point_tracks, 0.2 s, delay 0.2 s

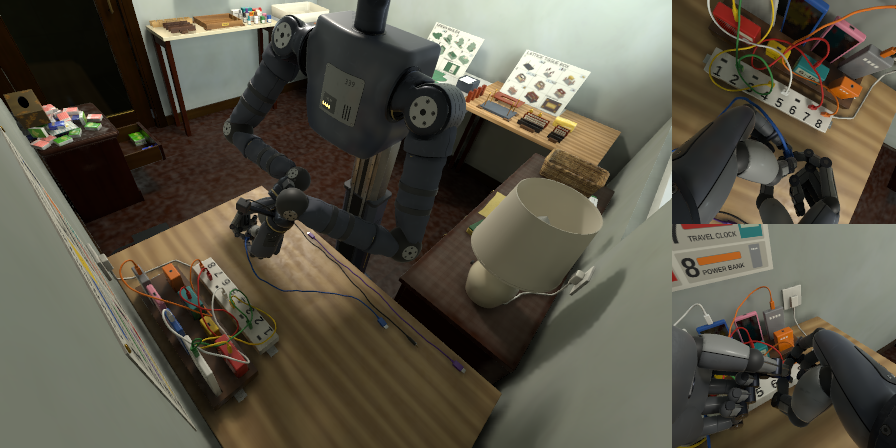R -245 47 877, -20 98 4, -97 -19 -14, 2, tips 18 34 106, 19 58 108, 6 44 63, -10 42 56, -22 42 51. L -238 42 860, -58 -8 81, 14 -99 0, 0, tips 15 -34 124, 17 -55 127, 7 -43 74, -10 -40 66, -21 -39 60. Base. Camera 856, 12 -68 -72
0: (254.0, 197.3, 0.871)
1: (250.0, 240.9, 0.878)
2: (241.8, 239.5, 0.875)
3: (0.018, 0.034, 0.106)
4: (0.019, 0.058, 0.108)
5: (0.006, 0.044, 0.063)
6: (-0.010, 0.042, 0.056)
7: (-0.022, 0.042, 0.051)
10: (264.9, 244.5, 0.763)
11: (247.5, 234.8, 0.860)
12: (246.4, 242.3, 0.860)
13: (0.015, -0.034, 0.124)
14: (0.017, -0.055, 0.127)
15: (0.007, -0.043, 0.074)
16: (-0.010, -0.040, 0.066)
17: (-0.021, -0.039, 0.060)
base: (0.000, 0.000, 0.000)

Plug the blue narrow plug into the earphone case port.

0: (254.0, 197.4, 0.871)
1: (249.6, 240.9, 0.878)
2: (242.2, 239.6, 0.875)
3: (0.018, 0.039, 0.104)
4: (0.020, 0.051, 0.104)
5: (0.006, 0.045, 0.063)
6: (-0.010, 0.043, 0.056)
7: (-0.021, 0.041, 0.051)
10: (264.9, 244.3, 0.764)
11: (247.5, 234.6, 0.861)
12: (246.4, 242.0, 0.861)
13: (0.016, -0.047, 0.121)
14: (0.019, -0.039, 0.121)
15: (0.007, -0.043, 0.071)
16: (-0.010, -0.040, 0.064)
17: (-0.021, -0.039, 0.057)
